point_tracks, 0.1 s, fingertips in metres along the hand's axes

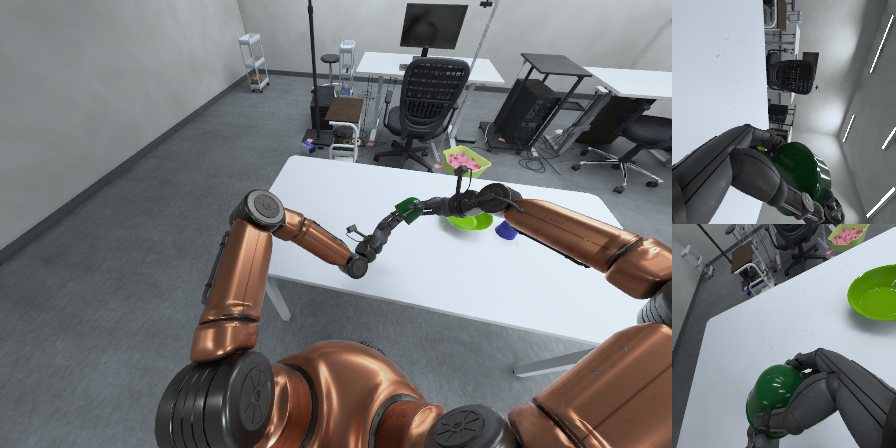R 224 -50 662, -93 11 36, 35 -8 93, 58, tips 12 5 105, 18 74 106, 3 77 105, -11 75 102. L 200 -33 680, 72 -59 -36, -23 28 -93, 68, tips 14 9 104, 18 -71 105, 3 -72 105, -10 -68 102. Camera 709, 0 -64 -77
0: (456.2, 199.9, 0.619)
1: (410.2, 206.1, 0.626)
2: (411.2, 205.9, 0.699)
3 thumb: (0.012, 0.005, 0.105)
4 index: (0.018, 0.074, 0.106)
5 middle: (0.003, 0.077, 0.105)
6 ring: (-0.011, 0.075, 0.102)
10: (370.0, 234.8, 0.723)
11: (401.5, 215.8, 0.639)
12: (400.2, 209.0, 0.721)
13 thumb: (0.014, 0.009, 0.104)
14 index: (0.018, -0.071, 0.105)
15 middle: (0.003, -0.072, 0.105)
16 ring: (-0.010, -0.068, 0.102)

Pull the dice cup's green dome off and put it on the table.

0: (459.9, 197.2, 0.615)
1: (413.6, 203.3, 0.629)
2: (414.1, 203.4, 0.688)
3 thumb: (0.017, 0.058, 0.085)
4 index: (0.017, 0.042, 0.099)
5 middle: (0.004, 0.058, 0.102)
6 ring: (-0.009, 0.065, 0.101)
10: (369.4, 235.2, 0.724)
11: (400.6, 215.6, 0.648)
12: (399.6, 210.0, 0.716)
13 thumb: (0.013, -0.021, 0.107)
14 index: (0.017, -0.055, 0.103)
15 middle: (0.003, -0.061, 0.103)
16 ring: (-0.010, -0.064, 0.101)
